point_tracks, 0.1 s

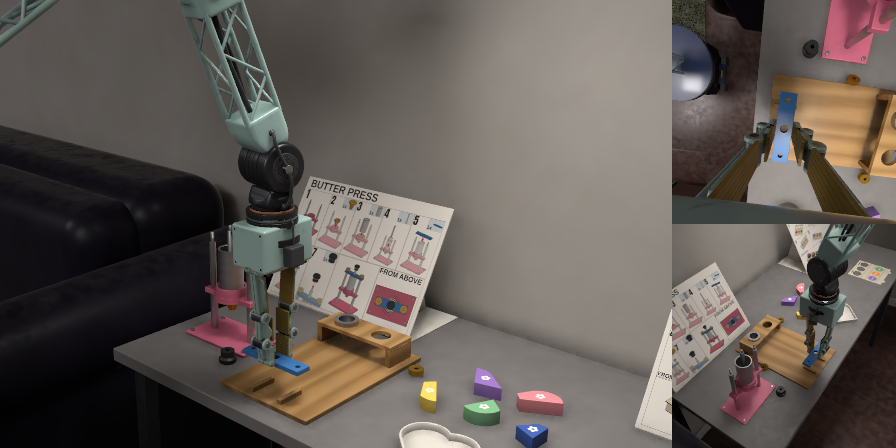R -109 222 1524, 0 96 29, 66 -22 72, 31. Camera 1539, 1 -96 -29
0: (272.8, 284.3, 1.489)
1: (263.8, 351.5, 1.506)
2: (284.2, 342.2, 1.543)

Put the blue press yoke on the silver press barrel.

0: (271.3, 253.2, 1.482)
1: (268.1, 318.4, 1.510)
2: (276.1, 315.2, 1.524)
